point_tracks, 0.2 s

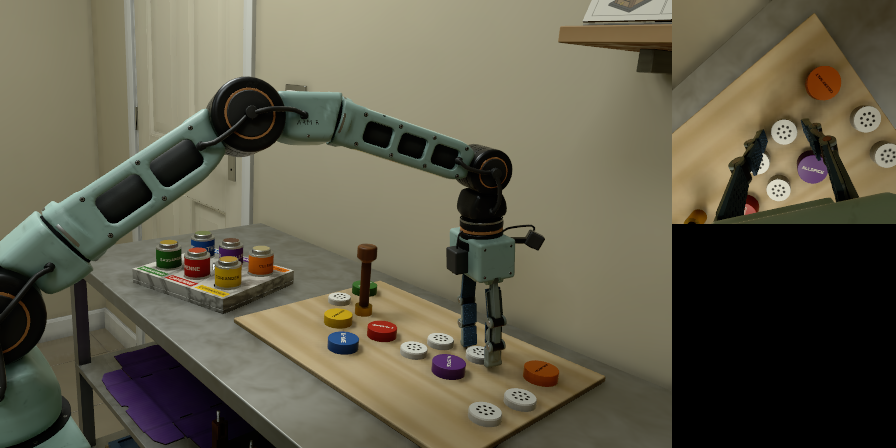R 228 188 957, 6 96 28, 29 25 -92, 61. Base. Camera 450, 5 -97 -25
0: (480.0, 271.0, 0.923)
1: (466.7, 331.4, 0.994)
2: (493.2, 353.7, 0.919)
base: (0.000, 0.000, 0.000)

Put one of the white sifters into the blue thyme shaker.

0: (479.7, 271.3, 0.923)
1: (471.8, 335.6, 0.979)
2: (487.4, 349.0, 0.935)
